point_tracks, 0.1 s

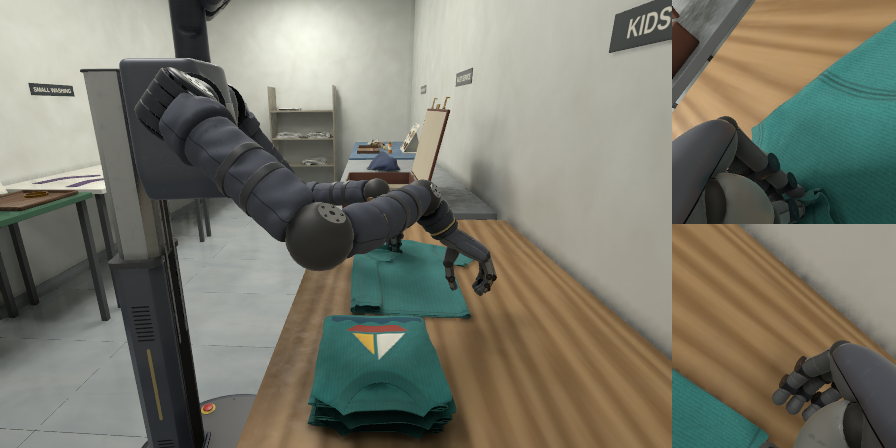R 279 131 824, 1 96 29, 100 1 -9, 32, tips 15 23 124, 21 70 125, 4 70 125, -13 70 122, -28 73 109. L 186 72 1194, 2 96 29, -55 25 -80, 0, tips 16 -39 125, 22 -51 126, 4 -47 125, -13 -47 121, -28 -49 109. Base. Camera 443, -2 -96 -29
0: (469.3, 230.8, 0.789)
1: (452.1, 283.3, 0.826)
2: (476.7, 283.9, 0.821)
3: (0.015, 0.023, 0.124)
4: (0.021, 0.070, 0.125)
5: (0.004, 0.070, 0.125)
6: (-0.013, 0.070, 0.122)
7: (-0.028, 0.073, 0.109)
10: (395.7, 209.0, 1.159)
11: (393.2, 247.0, 1.186)
12: (395.9, 245.1, 1.202)
13: (0.016, -0.039, 0.125)
14: (0.022, -0.051, 0.126)
15: (0.004, -0.047, 0.125)
16: (-0.013, -0.047, 0.121)
17: (-0.028, -0.049, 0.109)
base: (0.000, 0.000, 0.000)

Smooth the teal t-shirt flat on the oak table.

0: (469.3, 230.8, 0.789)
1: (452.0, 283.3, 0.826)
2: (476.8, 283.9, 0.821)
3: (0.015, 0.023, 0.125)
6: (-0.013, 0.070, 0.121)
10: (395.9, 207.7, 1.158)
11: (393.4, 245.8, 1.185)
12: (396.1, 243.8, 1.201)
13: (0.020, -0.078, 0.103)
14: (0.018, -0.026, 0.114)
15: (0.005, -0.038, 0.119)
16: (-0.012, -0.046, 0.121)
17: (-0.027, -0.049, 0.109)
